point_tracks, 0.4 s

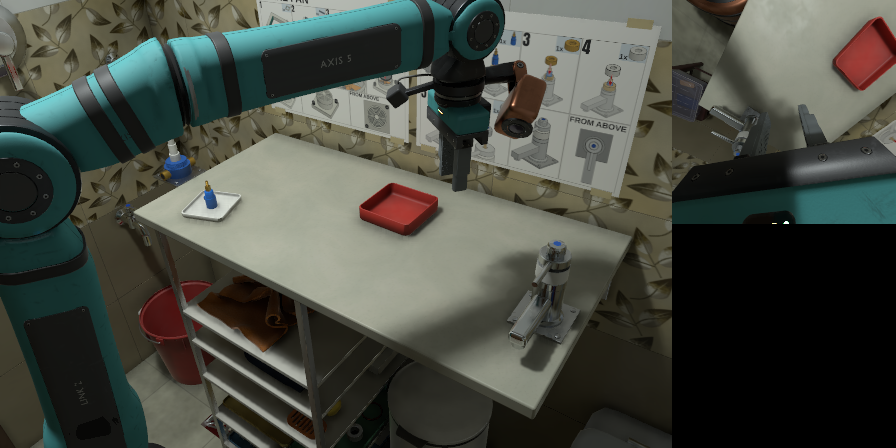R 177 -74 839, 7 82 57, -23 -54 81, 40. Camera 629, -7 -82 -56
0: (456.4, 98.6, 0.771)
1: (460.0, 183.4, 0.815)
2: (444.1, 164.8, 0.864)

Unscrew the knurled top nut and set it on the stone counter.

0: (538.7, 115.9, 0.710)
1: (531.1, 207.2, 0.753)
2: (522.4, 184.5, 0.802)
